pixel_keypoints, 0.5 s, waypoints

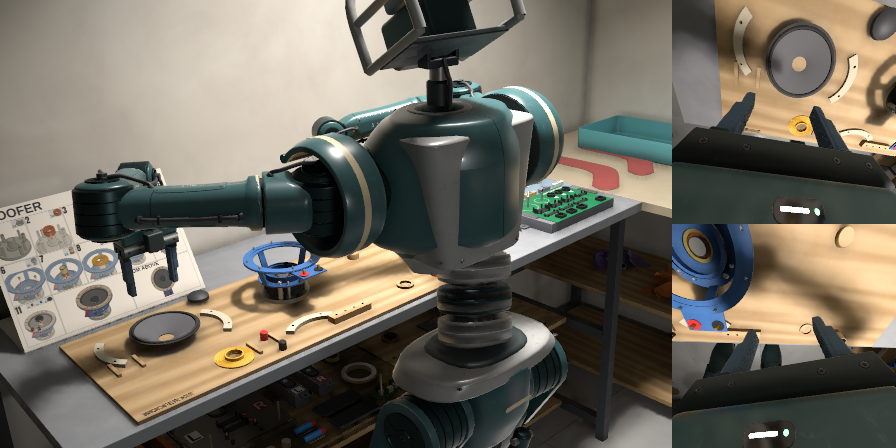R 22 -1 1730, 18 92 34, 52 -38 77, 75. L -351 111 1503, 6 93 37, 77 -27 57, 77. Base. Camera 776, -6 -93 -36

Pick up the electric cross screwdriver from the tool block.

R563412511546496523586482502 L308498500 B500500500
